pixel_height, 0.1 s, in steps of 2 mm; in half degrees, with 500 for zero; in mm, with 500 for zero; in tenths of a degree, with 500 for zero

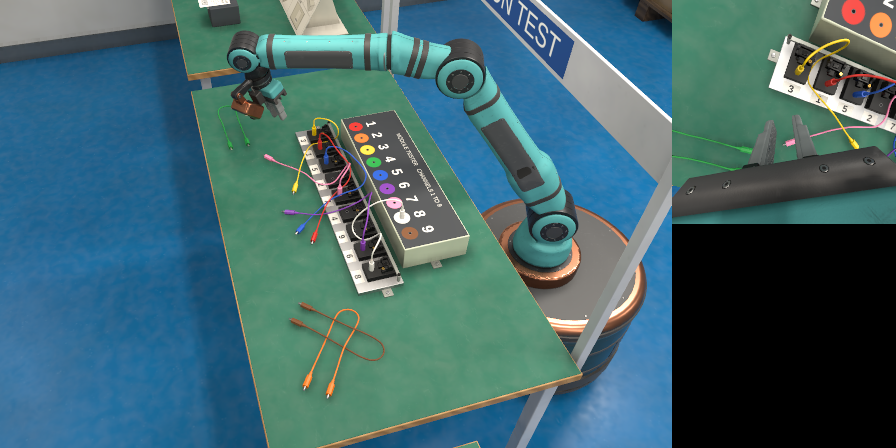R -166 1041 1434, 31 95 11, 73 -17 -66, 24. Base. Camera 1962, 0 72 69, 100 0 0

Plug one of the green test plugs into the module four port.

R268114455474473507500 B500500500
